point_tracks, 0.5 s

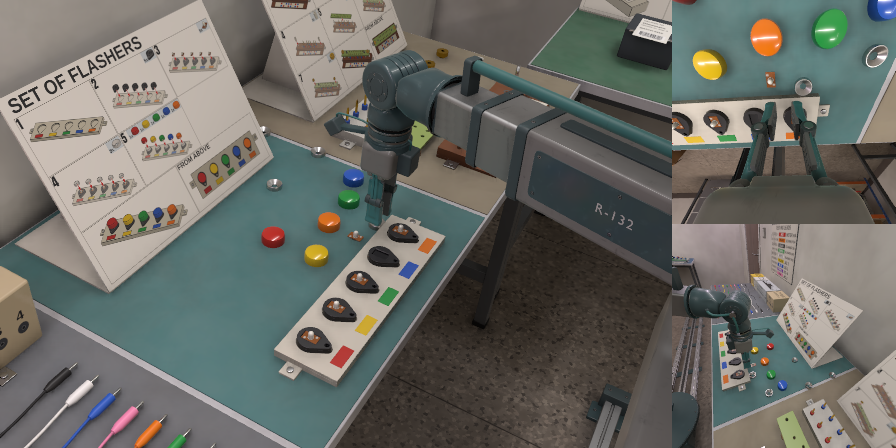R 67 -22 1160, -7 77 63, 52 -52 68, 19. Camera 771, 6 -77 -63
0: (386.4, 144.8, 1.084)
1: (371.9, 215.3, 1.147)
2: (383.9, 202.7, 1.173)

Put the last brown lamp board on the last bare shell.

0: (361.1, 152.7, 1.093)
1: (347.9, 222.3, 1.155)
2: (360.6, 209.7, 1.182)
